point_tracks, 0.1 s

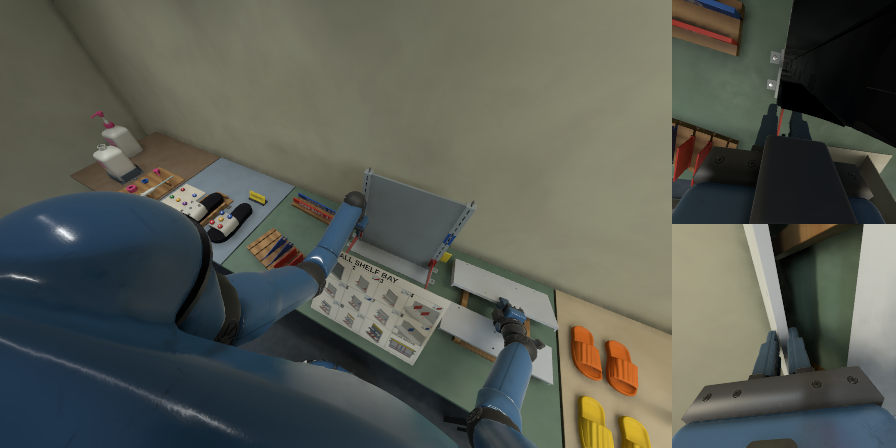R 627 301 847, 41 -27 87, -24 89 39, 16. L 83 34 967, 8 49 87, 88 38 -29, 20. Base. Camera 926, 0 -62 -79
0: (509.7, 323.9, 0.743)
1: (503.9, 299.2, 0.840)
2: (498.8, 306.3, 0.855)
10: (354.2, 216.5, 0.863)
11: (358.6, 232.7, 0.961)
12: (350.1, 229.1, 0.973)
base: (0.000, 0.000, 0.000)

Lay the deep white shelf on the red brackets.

0: (511.1, 323.2, 0.737)
1: (503.7, 300.3, 0.838)
2: (500.8, 304.3, 0.846)
10: (353.5, 214.8, 0.857)
11: (361.4, 232.5, 0.950)
12: (348.0, 227.2, 0.970)
